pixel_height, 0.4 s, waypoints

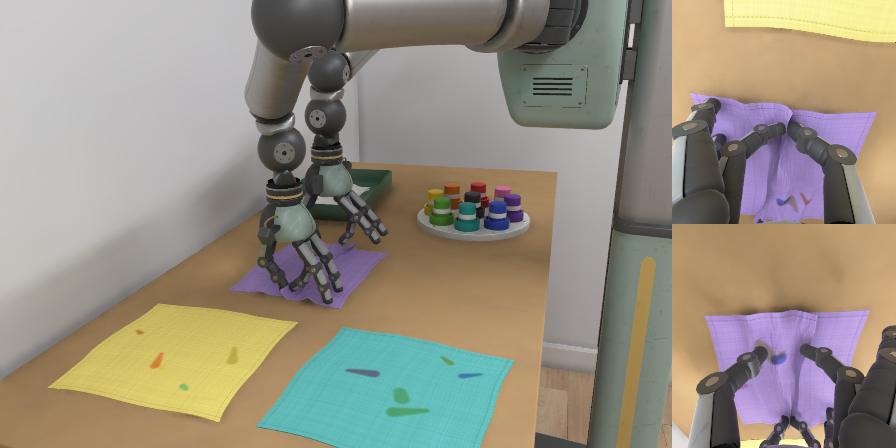R -27 402 1099, -1 100 1, 93 1 -36, 37, tips 0 -28 145, 23 103 129, 0 26 147, -23 103 129. L -94 426 930, 0 100 -1, -93 0 37, 0, tips 0 12 144, 23 -77 145, 0 -5 143, -23 -78 145. Base. Camera 443, -1 33 95, 100 4 0

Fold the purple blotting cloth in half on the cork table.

R326238040500500501499i500500500m500500500r500500500 L290284014500500499500t500489496i500500500m500510496r500500500 B500500500
